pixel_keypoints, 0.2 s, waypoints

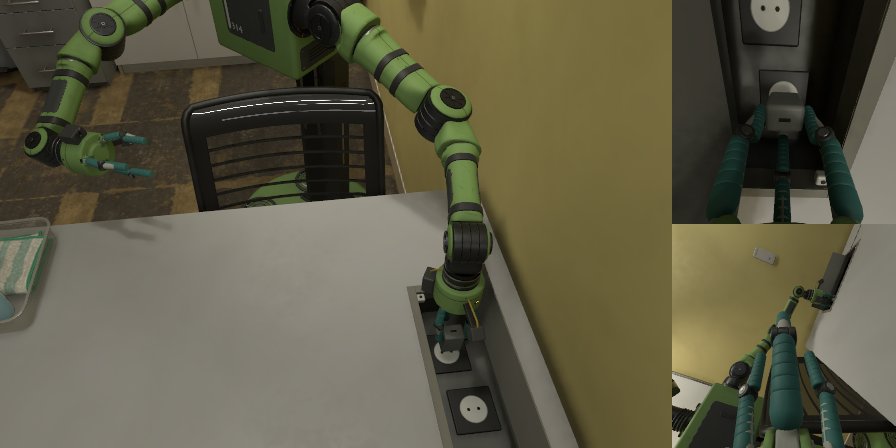R -366 -117 897, 92 16 -35, -18 98 -3, 60. L 221 200 940, 4 74 67, -81 41 -41, 46. Camera 1578, -3 -64 -77

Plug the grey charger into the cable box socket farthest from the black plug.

R253394500305372500297436500 L620595506601667508622644504
